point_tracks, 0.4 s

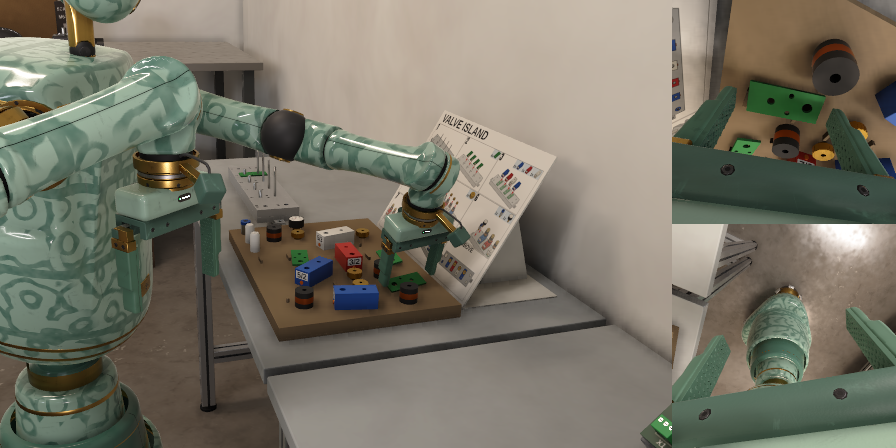R -186 66 798, -3 94 34, -55 27 -79, 110. L 126 85 1218, -11 81 58, -89 18 -42, 86. Base. Camera 520, 3 -94 -34
0: (166.8, 180.5, 0.757)
1: (212.1, 262.9, 0.849)
2: (128.2, 301.2, 0.747)
10: (419.5, 215.6, 1.149)
11: (380.9, 277.7, 1.196)
12: (431.9, 265.4, 1.241)
base: (0.000, 0.000, 0.000)

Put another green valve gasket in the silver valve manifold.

0: (166.9, 180.1, 0.757)
1: (212.2, 262.6, 0.849)
2: (128.3, 300.8, 0.747)
10: (417.5, 222.0, 1.156)
11: (388.2, 281.4, 1.211)
12: (422.6, 272.7, 1.241)
